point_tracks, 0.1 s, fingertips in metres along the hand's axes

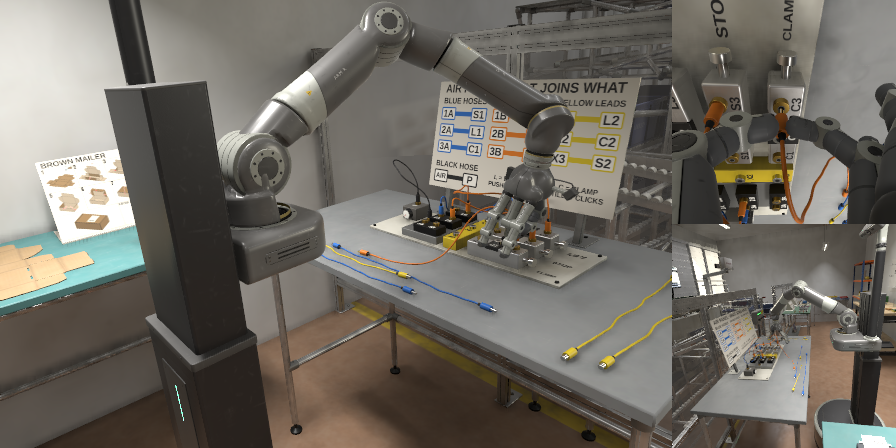R 435 26 1153, -6 90 43, -79 22 -57, 6, tips 0 -17 159, 30 95 176, 0 12 161, -30 95 176. Base. Camera 521, -8 -94 -32
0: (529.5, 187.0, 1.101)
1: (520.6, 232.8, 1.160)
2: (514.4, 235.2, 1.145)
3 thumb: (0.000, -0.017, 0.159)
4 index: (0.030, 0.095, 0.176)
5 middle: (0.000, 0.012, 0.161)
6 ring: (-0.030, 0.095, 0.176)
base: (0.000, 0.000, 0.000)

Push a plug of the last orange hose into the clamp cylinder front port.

0: (529.6, 189.6, 1.102)
1: (520.1, 235.4, 1.160)
2: (515.3, 237.4, 1.148)
3 thumb: (0.000, 0.002, 0.146)
4 index: (0.030, 0.095, 0.177)
5 middle: (0.000, -0.019, 0.139)
